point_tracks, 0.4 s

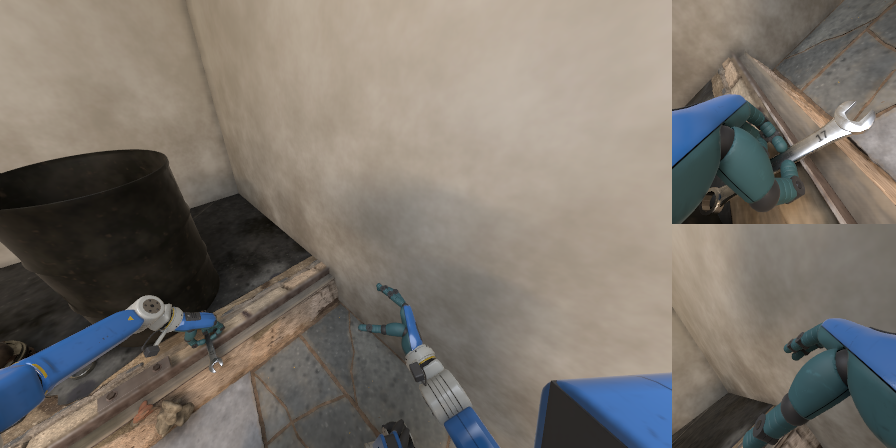R 94 215 581, -84 -19 52, 48 -69 53, 96, tips 15 -12 123, 21 106 124, 4 106 125. L -402 372 715, 0 86 51, -80 31 -52, 6, tips 17 -30 106, 18 -57 108, 6 -45 63. Base. Head -10 35. Camera 884, 0 -82 -57
0: (419.1, 325.5, 0.519)
1: (362.0, 326.9, 0.550)
2: (379.9, 286.9, 0.611)
3: (0.015, -0.012, 0.123)
4: (0.021, 0.106, 0.124)
5: (0.004, 0.106, 0.125)
10: (197.2, 314.9, 0.655)
11: (204.6, 341.9, 0.709)
12: (213.5, 337.2, 0.722)
13: (0.017, -0.030, 0.106)
14: (0.018, -0.057, 0.108)
15: (0.006, -0.045, 0.063)
base: (0.000, 0.000, 0.000)
head: (-0.176, 0.610)

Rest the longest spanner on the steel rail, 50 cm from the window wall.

0: (419.2, 325.5, 0.518)
1: (362.1, 326.9, 0.550)
2: (380.0, 286.9, 0.611)
10: (198.1, 316.7, 0.659)
11: (206.4, 342.8, 0.715)
12: (213.1, 339.2, 0.725)
13: (0.017, -0.032, 0.104)
14: (0.019, -0.052, 0.105)
head: (-0.176, 0.612)
